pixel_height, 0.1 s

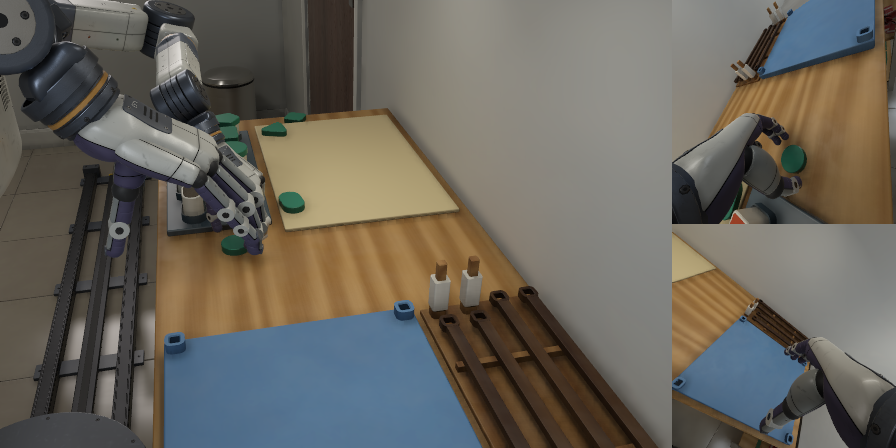R -136 309 499, 0 100 0, 98 0 21, 96, tips 15 -12 123, 21 106 124, 4 106 125, -13 107 122, -28 104 102. L -165 552 906, 0 100 1, -81 -1 58, 59, tips 15 -10 124, 24 -83 125, 6 -84 125, -10 -40 66, -22 -39 59. Base. Camera 582, 0 51 86, 100 1 0

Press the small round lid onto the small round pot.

R183235273 L233237018500500500494t500495500i500505500m500505500r500500499l500500500 B500500500
